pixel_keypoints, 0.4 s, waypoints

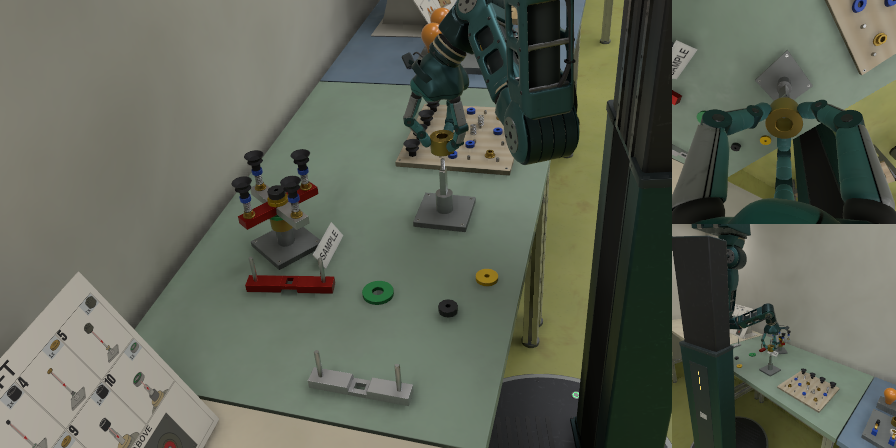R 190 -154 1374, 11 80 59, 99 -11 -5, 36, tips 0 -26 152, 23 13 152, -23 13 152. Base. Camera 877, -12 -80 -59

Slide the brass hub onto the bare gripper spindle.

R603312519593402517616398518t500522490i474487486m526488486 B500500500
